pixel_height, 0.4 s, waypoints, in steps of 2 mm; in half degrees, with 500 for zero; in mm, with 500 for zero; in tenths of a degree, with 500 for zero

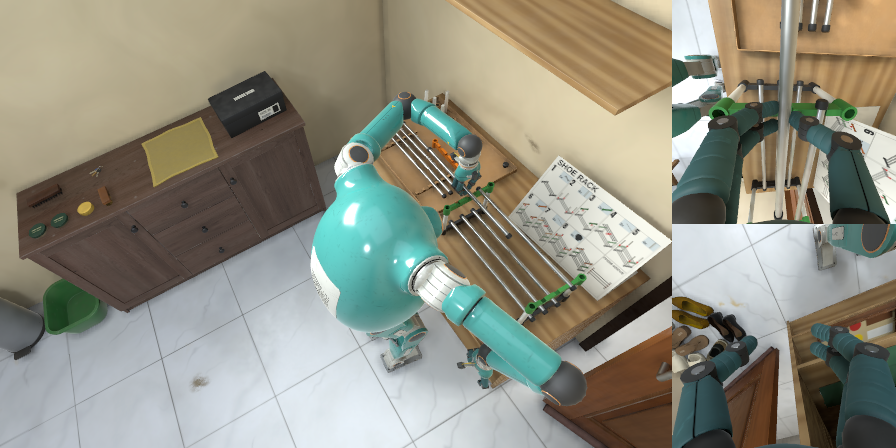R 284 1479 301, -2 100 1, -13 -2 99, 59, tips 0 -39 145, 12 37 146, -12 37 146. L 304 1176 861, 9 99 5, 89 -10 45, 8, tips 0 13 144, 12 -12 146, -12 -12 146. Base. Camera 2115, -12 84 53, 99 14 0

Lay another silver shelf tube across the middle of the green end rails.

R476369318500500500501t500500500i500500500m500500500 L496215472495501507492t500477488i500519491m500519491 B500500500
